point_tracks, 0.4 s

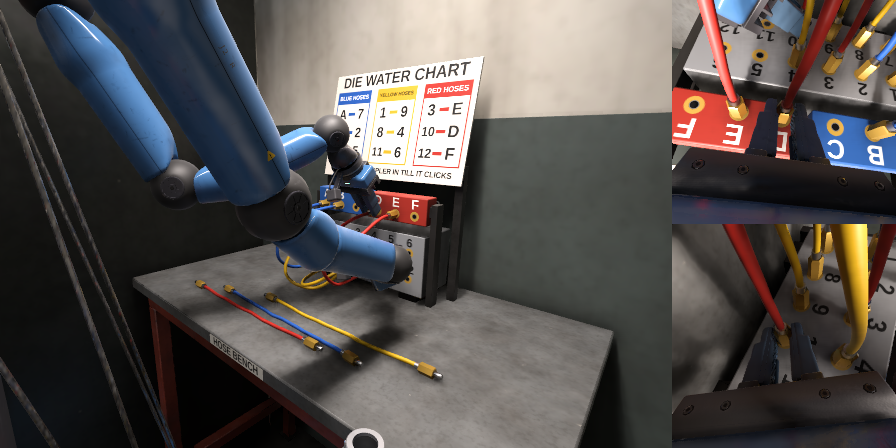R 88 117 923, -10 18 98, -37 -92 13, 18. L 84 -37 882, 42 66 62, -73 -15 66, 18. Base. Camera 384, 1 -97 -22
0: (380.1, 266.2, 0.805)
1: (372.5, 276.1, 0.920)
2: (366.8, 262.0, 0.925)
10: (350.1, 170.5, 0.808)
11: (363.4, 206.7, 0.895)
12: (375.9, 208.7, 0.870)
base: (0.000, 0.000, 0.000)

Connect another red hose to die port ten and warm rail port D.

0: (380.2, 266.0, 0.808)
1: (372.5, 272.4, 0.924)
2: (369.6, 265.0, 0.927)
10: (355.6, 170.5, 0.822)
11: (371.3, 206.2, 0.903)
12: (377.8, 207.2, 0.890)
